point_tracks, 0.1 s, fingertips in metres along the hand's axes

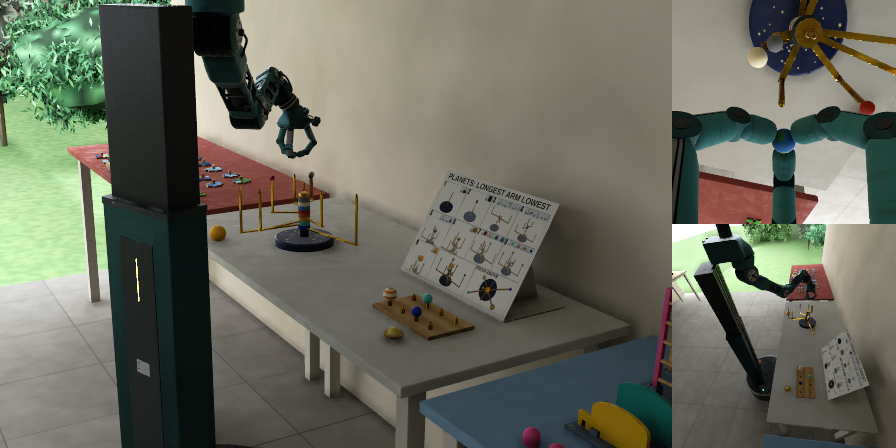R -125 -197 2556, -1 96 27, -95 8 -31, 14, tips 0 -16 135, 13 8 136, -14 8 136. Base. Camera 769, 0 -96 -28
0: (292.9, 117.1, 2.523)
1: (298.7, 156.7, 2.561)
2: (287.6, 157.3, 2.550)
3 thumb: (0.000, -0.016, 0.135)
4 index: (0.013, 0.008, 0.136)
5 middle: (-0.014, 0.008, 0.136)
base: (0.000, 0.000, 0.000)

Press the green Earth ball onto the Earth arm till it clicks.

0: (293.4, 124.4, 2.532)
1: (296.8, 163.8, 2.568)
2: (290.4, 164.3, 2.562)
3 thumb: (0.000, -0.014, 0.134)
4 index: (0.010, 0.006, 0.134)
5 middle: (-0.010, 0.006, 0.134)
